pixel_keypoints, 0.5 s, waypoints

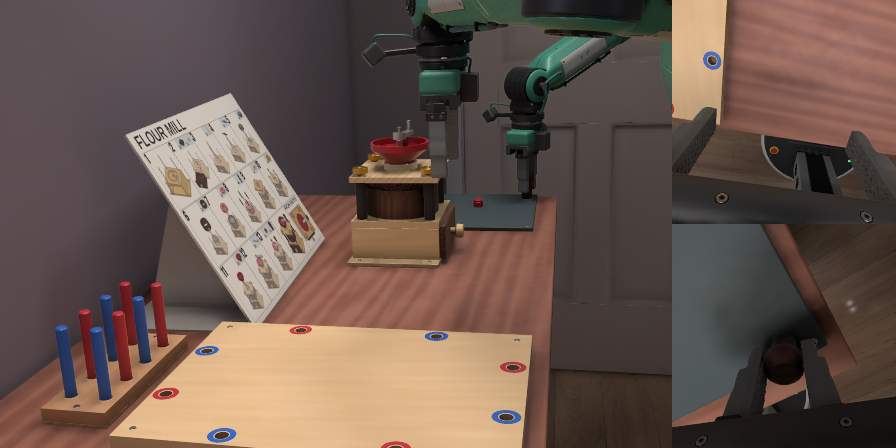R 400 -82 1803, 6 96 26, 56 -25 79, 28. L 146 -87 1150, 6 96 26, 25 -27 93, 108. Base. Camera 1253, -6 -96 -26

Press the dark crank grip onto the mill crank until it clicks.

R684333489681420496685417484 L620261539615385512609395577 B500500500
